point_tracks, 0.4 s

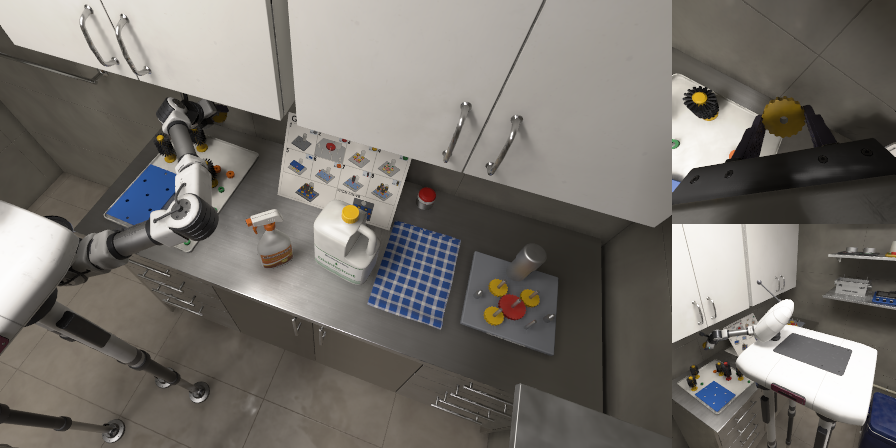R -390 -363 1262, 28 -25 93, 84 -40 -36, 53. Base. Camera 1124, 3 -53 -85
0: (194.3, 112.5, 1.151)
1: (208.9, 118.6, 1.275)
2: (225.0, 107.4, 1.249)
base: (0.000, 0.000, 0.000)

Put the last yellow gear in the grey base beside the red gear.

0: (194.2, 112.5, 1.151)
1: (209.8, 117.8, 1.273)
2: (223.8, 108.1, 1.250)
base: (0.000, -0.068, 0.003)
